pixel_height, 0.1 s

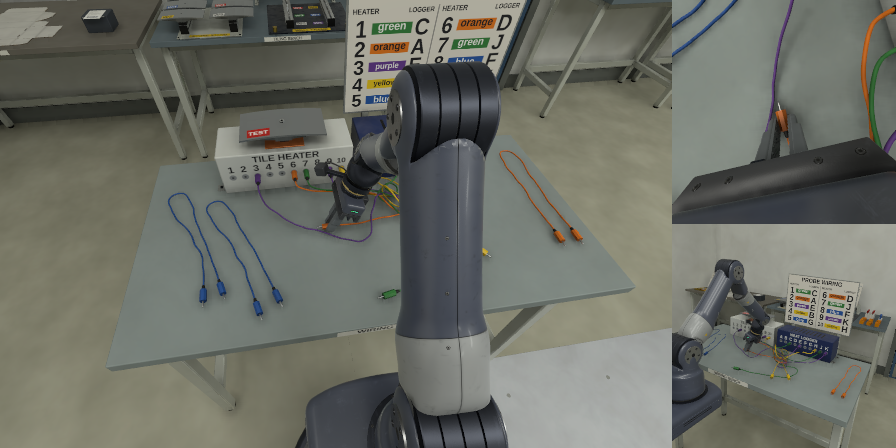R -4 631 526, -40 91 -7, -16 1 99, 14. Base. Head -9 50. Camera 648, 1 77 64, 100 -1 0

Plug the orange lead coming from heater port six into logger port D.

R330222017500500500487
